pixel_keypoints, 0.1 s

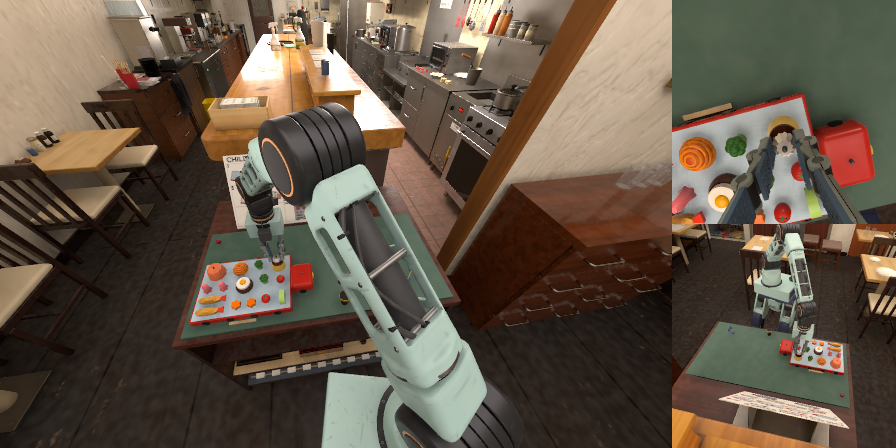R -202 103 750, 0 70 71, 99 -11 11, 25. Base. Camera 707, 0 -70 -71

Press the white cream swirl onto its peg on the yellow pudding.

R432511508436547509443546506 B500500500
